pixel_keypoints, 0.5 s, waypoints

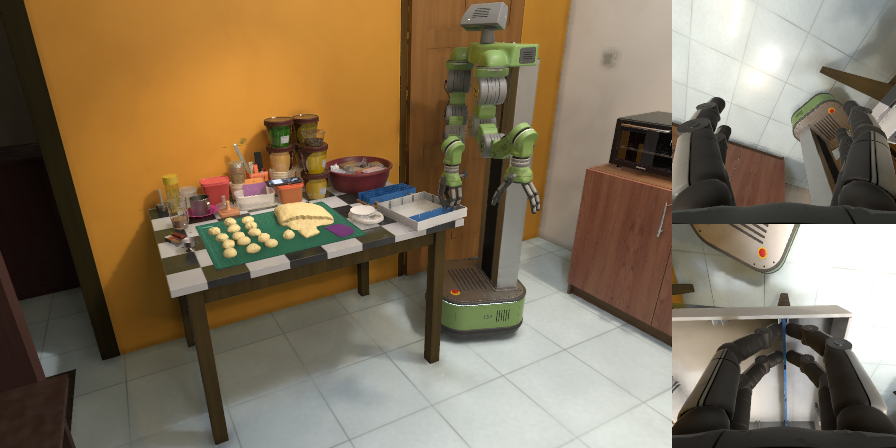R 488 -82 1992, 3 92 38, 53 31 -79, 1, tips 18 -8 147, 18 9 147, -18 9 146, -18 -8 146. L 658 -71 1697, 4 92 38, -74 -23 63, 126, tips 18 74 147, 18 -74 147, -18 -74 147, -18 74 147. Base. Camera 754, -4 -92 -39

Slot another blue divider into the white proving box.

R613419494608458498615462490t500489500i500509500m500510500r500489501 L680423500658464500697476500 B500500500
